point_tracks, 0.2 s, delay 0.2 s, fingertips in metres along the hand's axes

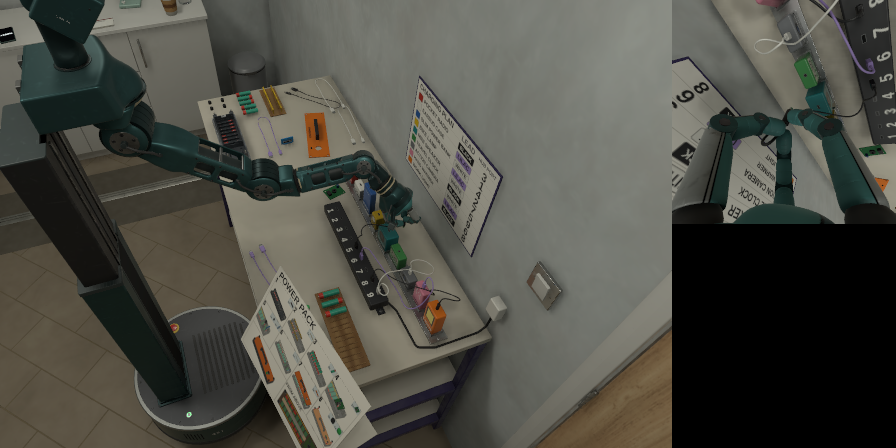R 200 -13 1413, 33 50 80, -74 -39 55, 4, tips 0 -7 137, 12 7 155, -8 5 138. Base. Camera 1298, 1 -64 -77
0: (393.8, 196.2, 1.317)
1: (406.8, 220.1, 1.406)
2: (400.1, 217.0, 1.419)
3 thumb: (0.000, -0.007, 0.137)
4 index: (0.012, 0.007, 0.155)
5 middle: (-0.008, 0.005, 0.138)
base: (0.000, 0.000, 0.000)

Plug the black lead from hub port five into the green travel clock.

0: (392.8, 201.6, 1.334)
1: (405.1, 224.7, 1.424)
2: (399.5, 222.0, 1.435)
3 thumb: (0.000, 0.001, 0.130)
4 index: (0.006, 0.004, 0.152)
5 middle: (0.004, -0.002, 0.127)
